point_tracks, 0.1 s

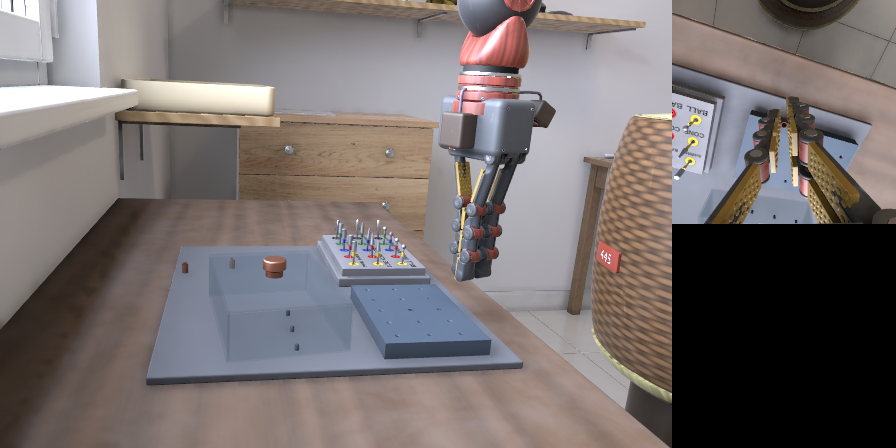R 149 41 633, -6 97 24, 51 24 -83, 6. Camera 251, 6 -97 -24
0: (479.8, 152.9, 0.604)
1: (459.2, 256.1, 0.644)
2: (475.6, 262.9, 0.622)

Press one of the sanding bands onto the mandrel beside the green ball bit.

0: (467.6, 124.9, 0.624)
1: (450.3, 227.2, 0.662)
2: (461.9, 231.5, 0.645)
